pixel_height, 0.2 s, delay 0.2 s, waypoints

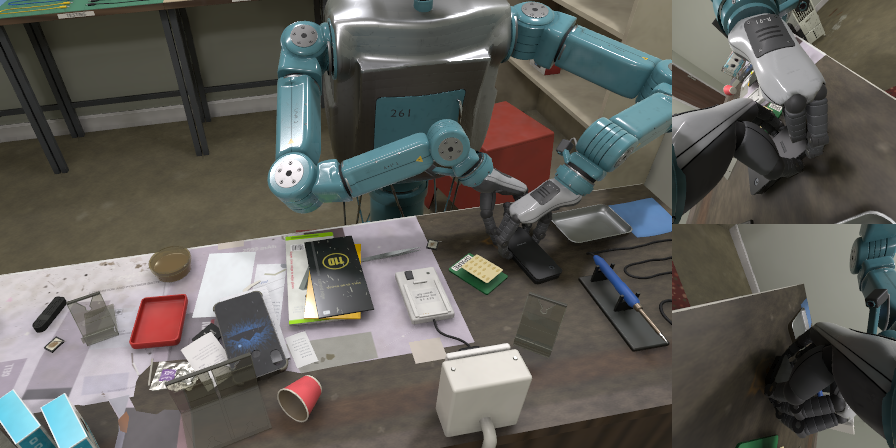R 297 628 717, 16 88 -45, 95 -1 32, 28, tips 15 18 124, 15 77 125, 7 45 63. L 310 631 690, -2 100 -1, 95 2 32, 45, tips 15 -19 124, 19 -79 125, 3 -79 125. Base. Camera 646, -3 63 77, 100 5 0

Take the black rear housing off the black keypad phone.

R510229027500501500485t505547480i508450477m500500500 L520244015500500500485t505453480i501532491m501518495 B500500500
